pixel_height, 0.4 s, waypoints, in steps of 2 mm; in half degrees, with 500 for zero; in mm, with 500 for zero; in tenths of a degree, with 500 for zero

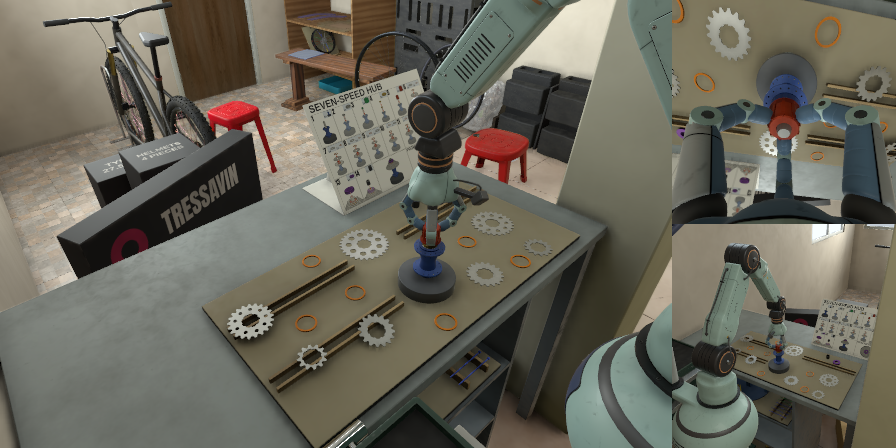R 163 525 696, 4 100 2, -95 4 -31, 28, tips 0 -22 132, 20 11 132, -18 11 132. Base. Camera 1490, -3 58 81, 100 4 0

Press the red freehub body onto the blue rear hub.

R430236477500500500485t500520485i477481479m527489478
